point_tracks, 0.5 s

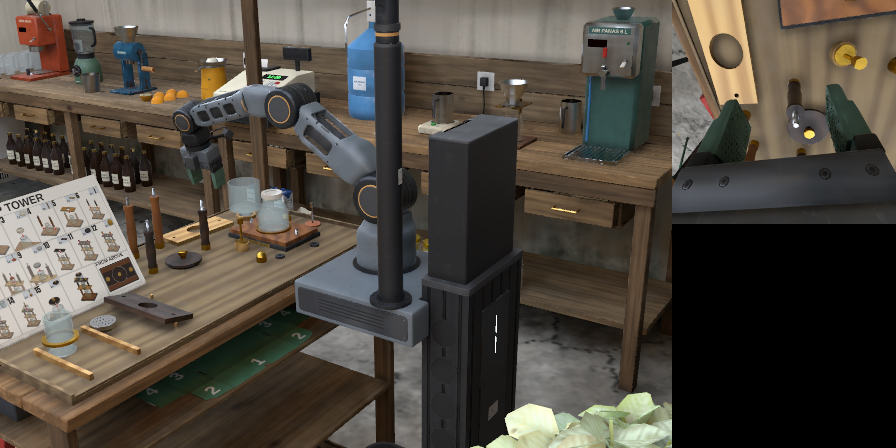R -349 -120 2202, 16 84 51, 83 17 -54, 72. Base. Camera 833, -4 -94 -34
0: (196.1, 139.5, 2.141)
1: (194.7, 176.7, 2.227)
2: (219.7, 181.3, 2.178)
base: (0.000, 0.000, 0.000)

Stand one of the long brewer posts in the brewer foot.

0: (173.9, 142.0, 2.106)
1: (159.4, 180.7, 2.172)
2: (193.9, 177.5, 2.192)
